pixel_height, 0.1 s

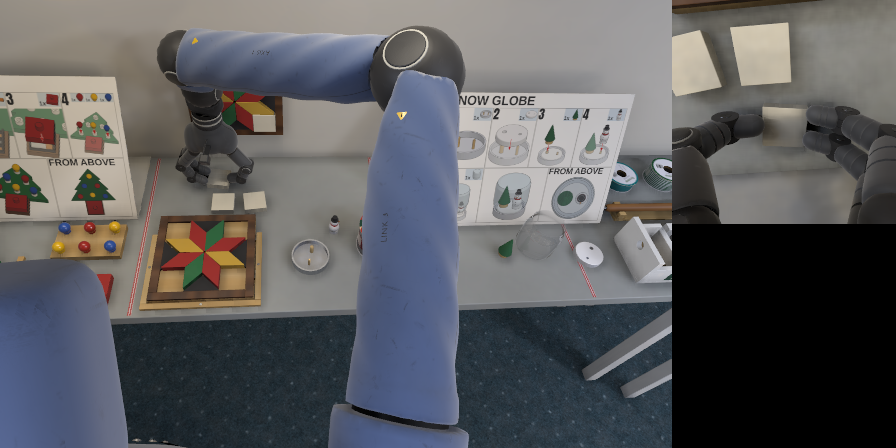R -215 845 739, 0 100 0, -100 0 6, 41, tips 0 -32 159, 15 31 160, -15 31 160. Base. Camera 859, 6 80 59, 100 -7 0

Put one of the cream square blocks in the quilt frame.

R218177021500500500485t500507498i500495498m500494498 B500500500
